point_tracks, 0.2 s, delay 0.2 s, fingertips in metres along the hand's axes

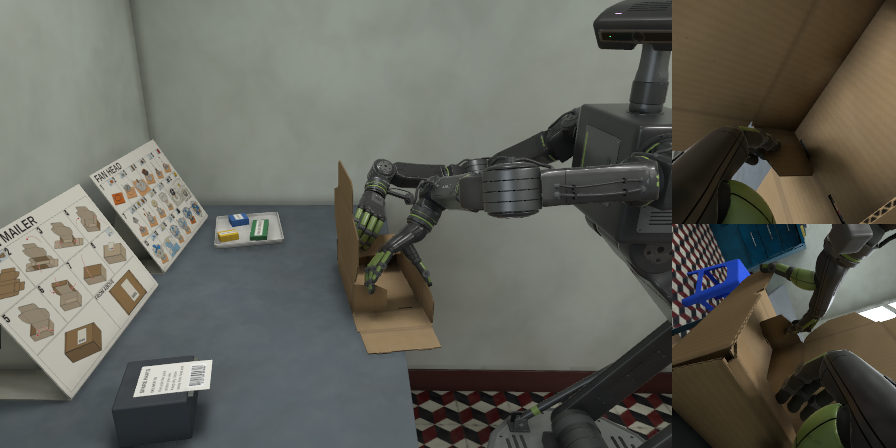R 66 50 1349, -46 89 1, 17 9 -98, 45, tips 16 14 125, 21 75 126, 4 74 125, -12 71 122, -27 73 109. L 139 137 1149, 10 99 -8, 99 -9 12, 96, tips 15 18 120, 22 -112 121, 3 -112 122, -12 -113 118, -28 -110 98. Base. Camera 605, -2 -93 -36
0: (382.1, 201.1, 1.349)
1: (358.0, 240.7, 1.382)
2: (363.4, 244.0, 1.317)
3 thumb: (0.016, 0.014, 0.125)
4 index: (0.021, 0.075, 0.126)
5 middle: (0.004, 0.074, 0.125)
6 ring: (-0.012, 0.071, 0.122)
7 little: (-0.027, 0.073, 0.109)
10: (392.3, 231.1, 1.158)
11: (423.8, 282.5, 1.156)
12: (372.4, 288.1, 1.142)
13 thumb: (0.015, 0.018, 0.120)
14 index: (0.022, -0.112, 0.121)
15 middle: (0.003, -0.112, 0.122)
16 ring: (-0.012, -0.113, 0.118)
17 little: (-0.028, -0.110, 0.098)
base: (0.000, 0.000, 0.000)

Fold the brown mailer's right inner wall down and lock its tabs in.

0: (385.9, 206.3, 1.326)
1: (357.9, 240.8, 1.372)
2: (359.7, 246.4, 1.332)
3 thumb: (0.016, 0.022, 0.124)
4 index: (0.021, 0.067, 0.125)
5 middle: (0.004, 0.069, 0.124)
6 ring: (-0.012, 0.065, 0.122)
7 little: (-0.027, 0.067, 0.109)
10: (391.7, 233.9, 1.160)
11: (424.6, 284.5, 1.156)
12: (373.2, 291.4, 1.143)
14 index: (0.004, -0.103, 0.120)
15 middle: (0.022, -0.106, 0.121)
16 ring: (-0.012, -0.112, 0.118)
17 little: (-0.029, -0.111, 0.098)
